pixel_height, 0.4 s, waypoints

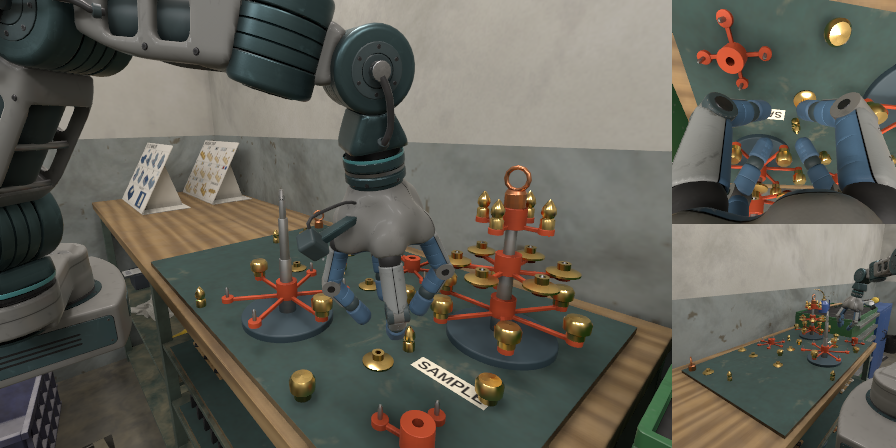R 61 209 390, 14 97 18, -4 -18 98, 46, tips 0 -32 158, 32 0 158, 0 33 158, -32 0 158. Base. Camera 339, 0 26 96, 100 1 0

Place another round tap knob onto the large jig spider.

R468337101500500500499t500499499i501500499m500501499r499500499 B500500500
